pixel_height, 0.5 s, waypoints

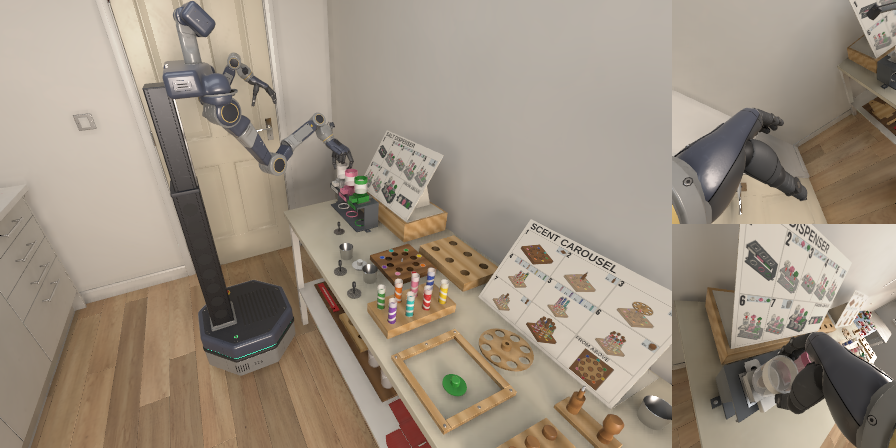R 9 580 1509, 2 100 0, 90 -2 -43, 47, tips 5 15 123, 26 78 126, 7 78 125, -10 43 56, -22 41 51. L -395 338 1848, 0 100 0, -92 0 -40, 96, tips 15 12 123, 21 -106 124, 4 -106 125, -13 -107 122, -28 -104 102. Base. Camera 803, -2 51 86, 100 4 0

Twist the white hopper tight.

R341165224500502501507t500496500i501504500m500505500r500500500l500500500 L263102465500500500500 B500500500
